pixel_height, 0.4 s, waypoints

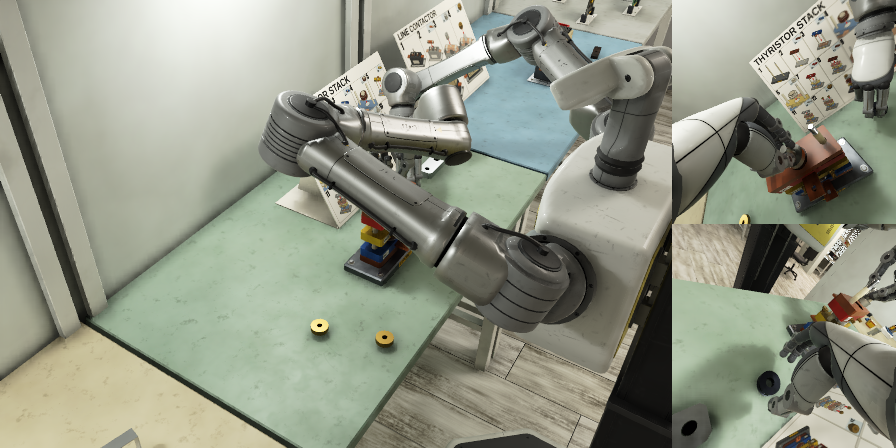R 185 931 1375, 0 100 0, 8 0 -100, 67, tips 12 9 134, 25 93 136, 7 93 135, -11 44 72. L 116 783 1149, 0 100 0, 83 0 -56, 6, tips 16 -38 134, 26 -59 136, 7 -61 135, -11 -46 60. Base. Camera 987, 0 62 79, 100 0 0

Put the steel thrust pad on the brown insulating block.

R408177056500500500501t500500500i500500500m500500500r500500500 L390184191500500500494t500480492i497512496m499509495r500500501 B500500500
